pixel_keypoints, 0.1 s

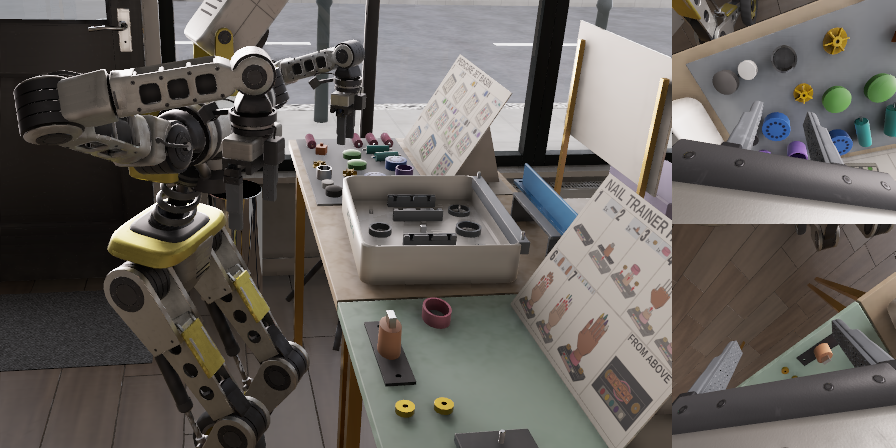R -126 -27 1189, -4 91 41, 34 -38 86, 110. L 24 -221 1969, -4 91 41, 36 -37 86, 50. Base. Camera 740, 4 -91 -42

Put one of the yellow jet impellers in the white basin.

R417360500 L499305522502367521492378522 B500500500
